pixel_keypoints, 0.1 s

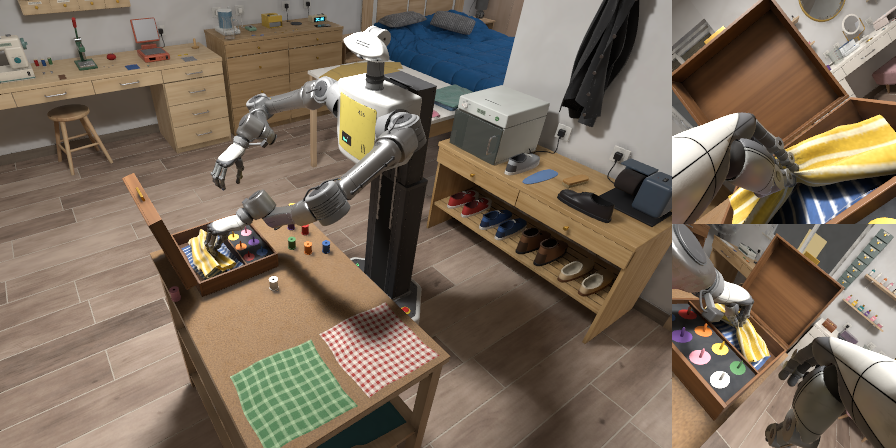R -404 -156 1695, -11 86 50, -65 32 -69, 59, tips 12 13 134, 25 88 135, 6 88 135, -11 89 131. L -423 88 1525, -37 86 36, 77 7 64, 0, tips 18 -45 135, 28 -55 135, 6 -53 136, -12 -51 131. Base. Camera 1054, 2 -81 -59

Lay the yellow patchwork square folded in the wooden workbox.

R394394500404433502385443498t500499500i500501500m500500500r500500500 L388492502379537498373535498t504465482i493517492m500512494r500499500 B500500500
